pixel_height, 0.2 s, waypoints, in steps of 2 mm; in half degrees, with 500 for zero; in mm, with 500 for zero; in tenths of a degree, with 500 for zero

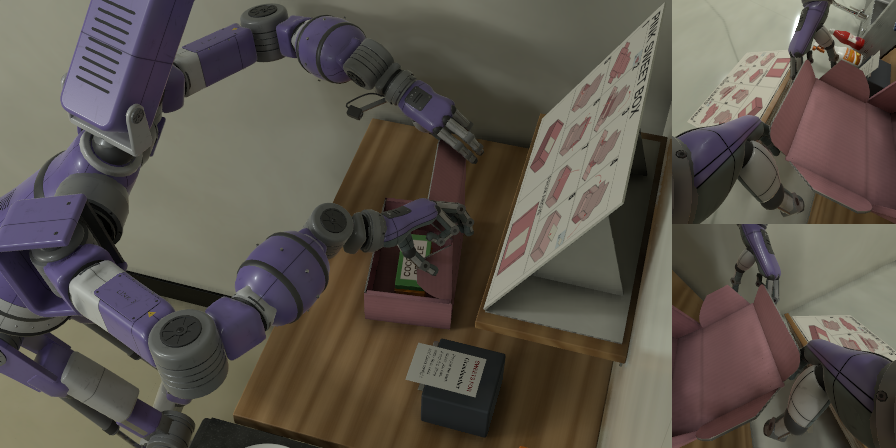R 132 1254 1111, 66 74 -12, 64 -48 60, 68, tips 15 5 124, 24 88 125, 7 88 125, -10 40 66. L 174 1252 1340, 66 74 -12, -38 48 79, 68, tips 15 -5 125, 24 -89 126, 6 -88 125, -10 -40 66. Base. Camera 2304, -3 73 68, 100 4 0

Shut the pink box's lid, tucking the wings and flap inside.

R447247525500500500501i500500500m500500500r500500499 L461148526500500500501t500500500i500500499m500500500r500500500 B500500500
